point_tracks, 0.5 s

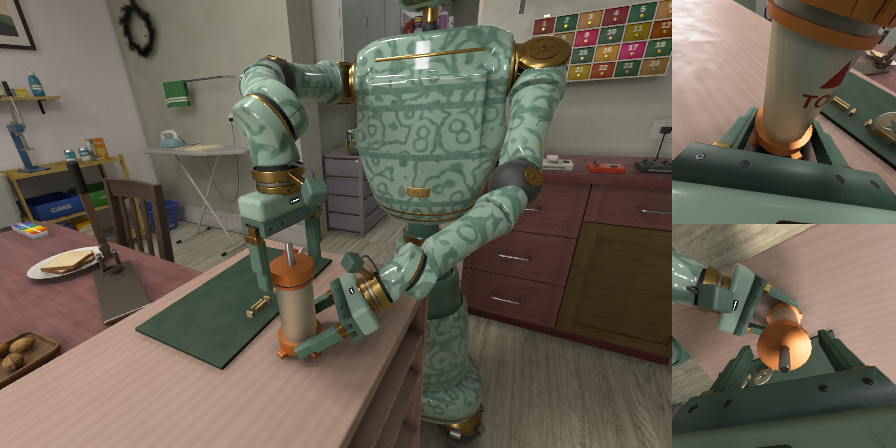R -67 63 464, 7 92 38, -62 34 -71, 91. L -56 178 513, -87 49 4, -17 -37 91, 71. Base. Camera 379, -6 -92 -38
0: (279.9, 187.5, 0.418)
1: (315.3, 249.9, 0.504)
2: (261.4, 282.2, 0.425)
10: (364.4, 295.9, 0.508)
11: (299.3, 313.3, 0.554)
12: (303.0, 351.3, 0.471)
base: (0.000, 0.000, 0.000)

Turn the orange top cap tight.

0: (280.0, 179.1, 0.417)
1: (311.3, 243.9, 0.504)
2: (264.1, 276.0, 0.416)
10: (364.3, 295.8, 0.508)
11: (299.6, 314.9, 0.550)
12: (302.8, 349.0, 0.476)
